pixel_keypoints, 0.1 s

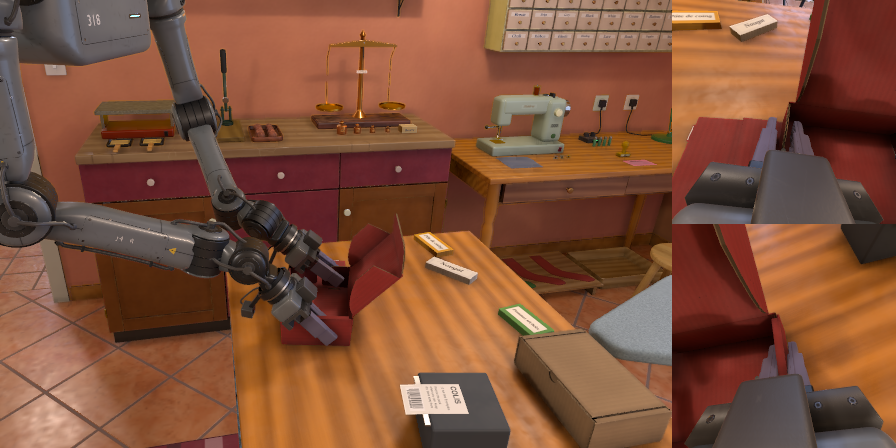R -15 206 986, 67 68 30, -2 42 -91, 14. L 2 117 1167, 78 60 20, -7 40 -91, 22. Base. Camera 624, 2 -91 -42

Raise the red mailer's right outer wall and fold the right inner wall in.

R446602502490657499490670504 L458529500499583500500569500 B500500500
